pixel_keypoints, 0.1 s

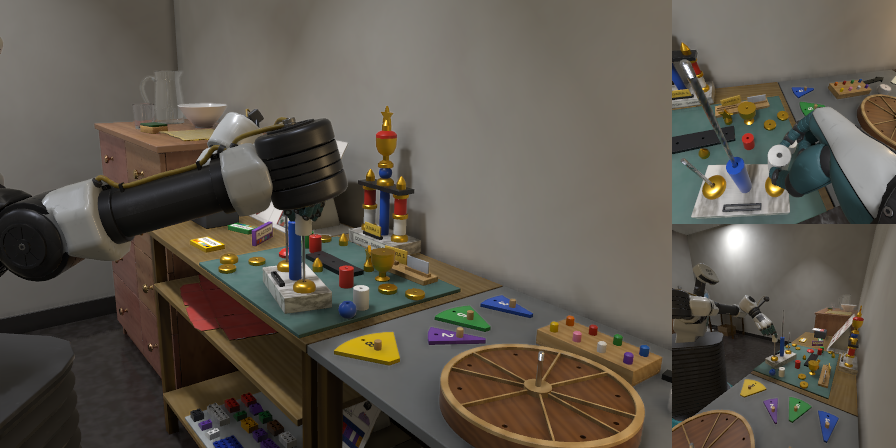R -63 -17 1156, 0 70 72, 100 1 0, 14, tips 15 27 124, 16 67 125, 6 45 63, -10 43 56, -22 42 51. Base. Camera 1210, 0 -96 -27

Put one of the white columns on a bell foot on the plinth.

R464451511462518510471518510t501516496i502484495m500500500r500499500l501500500 B500500500
